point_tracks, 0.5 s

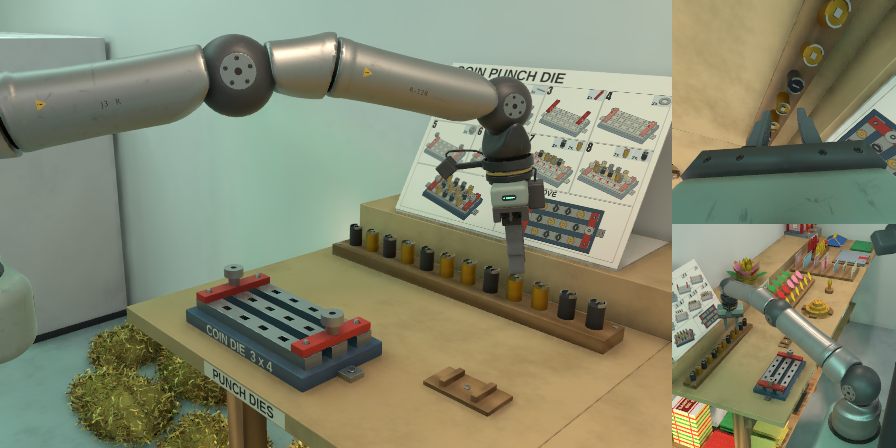R 262 52 947, 16 96 24, 28 -28 92, 36. Base. Camera 405, 1 -96 -29
0: (508.5, 177.8, 0.918)
1: (515.6, 265.2, 0.922)
2: (516.5, 252.5, 0.973)
base: (0.000, 0.000, 0.000)

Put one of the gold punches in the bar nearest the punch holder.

0: (507.4, 194.9, 0.926)
1: (514.3, 280.8, 0.932)
2: (515.4, 268.7, 0.978)
